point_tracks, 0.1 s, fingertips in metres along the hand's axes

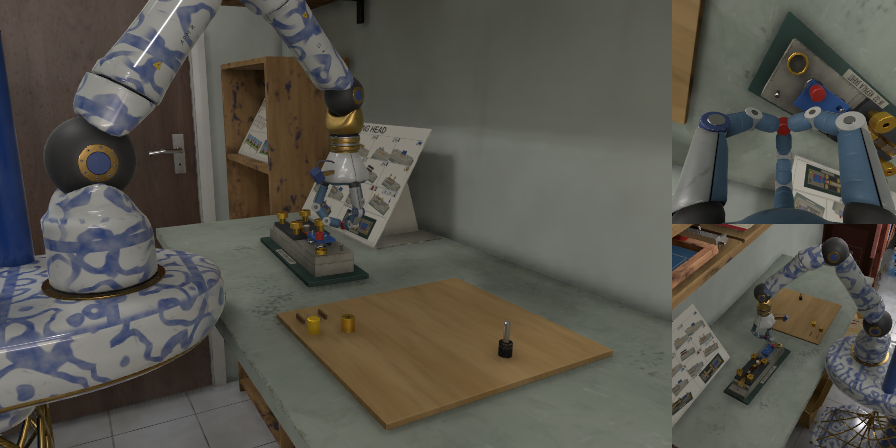R 17 7 1051, 1 97 24, -44 -22 87, 11, tips 0 -14 131, 12 6 132, -11 6 131. Base. Camera 351, -1 -97 -24
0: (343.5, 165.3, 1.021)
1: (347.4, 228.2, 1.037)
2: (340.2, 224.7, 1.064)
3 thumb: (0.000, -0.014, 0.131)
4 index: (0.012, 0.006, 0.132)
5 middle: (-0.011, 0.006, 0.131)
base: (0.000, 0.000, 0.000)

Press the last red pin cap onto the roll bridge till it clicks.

0: (323.0, 156.8, 1.040)
1: (326.8, 218.0, 1.062)
2: (320.2, 216.4, 1.076)
3 thumb: (0.000, -0.009, 0.128)
4 index: (0.005, 0.002, 0.127)
5 middle: (-0.004, 0.002, 0.127)
